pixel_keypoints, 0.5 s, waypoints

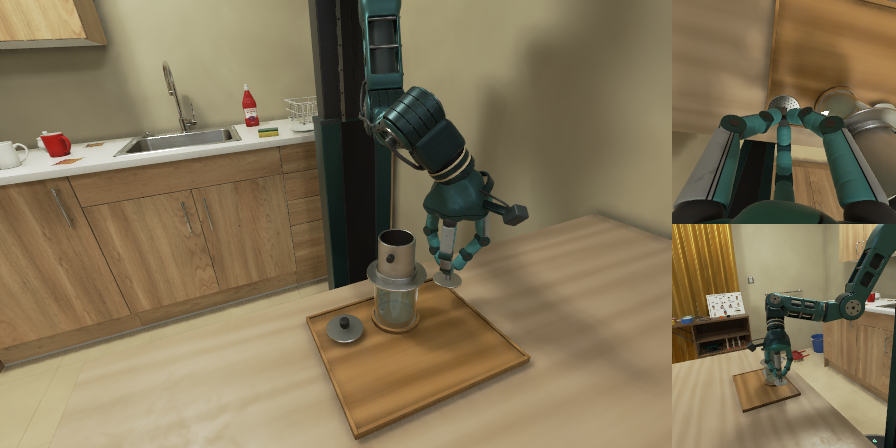R 189 63 518, 6 89 45, -100 6 3, 9, tips 0 -13 153, 10 6 153, -12 7 152. Base. Camera 393, -6 -89 -45

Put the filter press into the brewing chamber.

R606338355606466368591465378t500505498i494497497m505497498 B500500500
